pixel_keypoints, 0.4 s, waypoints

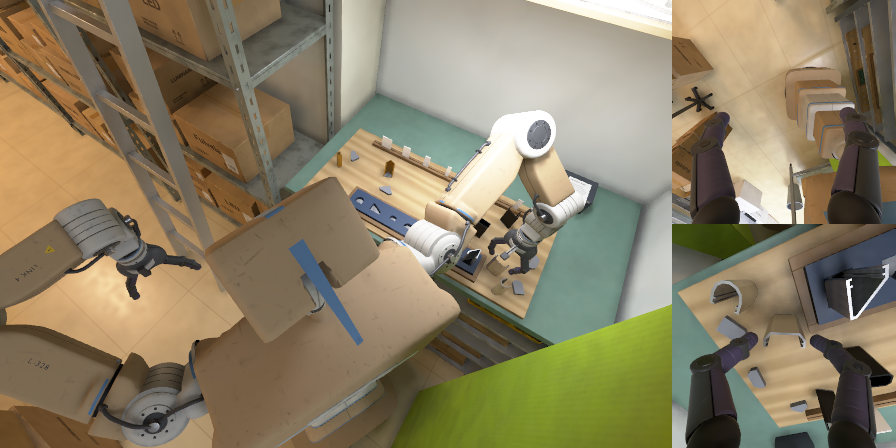R 517 116 981, 0 52 85, -54 -72 44, 61, tips 0 -39 146, 0 39 147. L -412 137 767, 0 53 85, 86 -43 27, 126, tips 0 75 146, 0 -74 147. Base. Camera 979, 0 -53 -85

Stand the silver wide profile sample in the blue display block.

R682528502670564509657545495t500511500i500492500 L305551500360562500300604500 B500500500
